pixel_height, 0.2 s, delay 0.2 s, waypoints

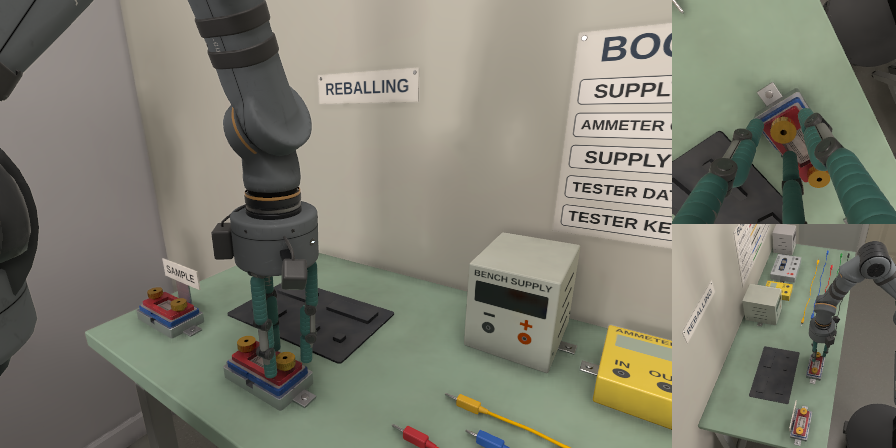R -83 325 454, -3 100 4, -47 2 -88, 43. Base. Camera 384, -1 31 95, 100 4 0

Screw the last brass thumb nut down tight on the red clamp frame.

R283353058495500497500 B500500500
